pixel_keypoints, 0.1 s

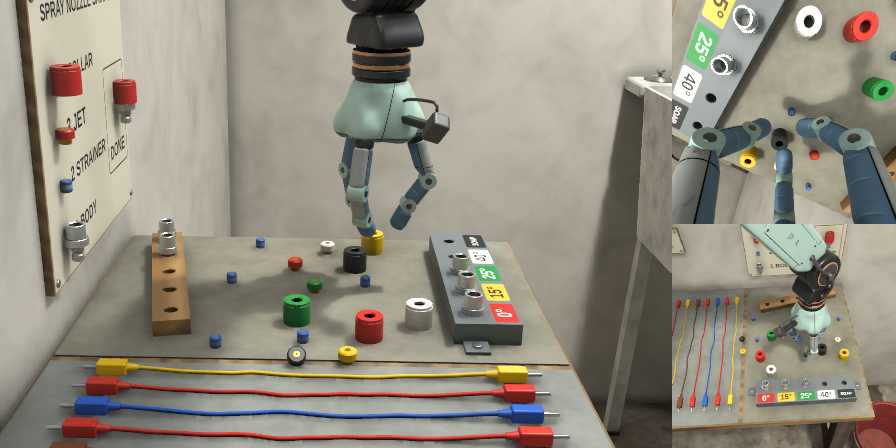R 43 -8 921, -1 94 33, -100 1 -8, 29, tips 0 -23 147, 20 11 147, -19 11 146. Camera 373, 2 -94 -33

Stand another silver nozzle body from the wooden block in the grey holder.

R492325510514486511464486510t500500500i499500500m500500500
